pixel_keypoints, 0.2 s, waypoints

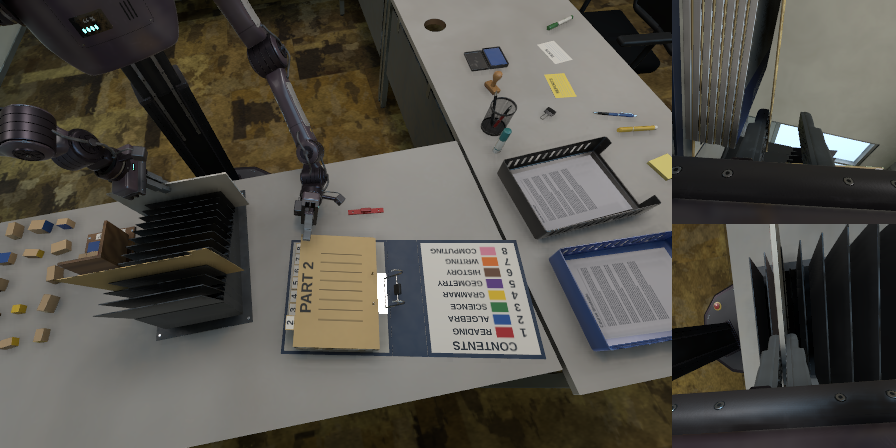R -433 -94 809, 33 24 91, 18 93 -31, 4. L -81 42 879, -6 88 -46, 11 -45 -88, 29. Base. Camera 1616, -5 -45 -89

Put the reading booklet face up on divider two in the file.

R284414498329439497329448500 L474466501470516501469527500 B500500500
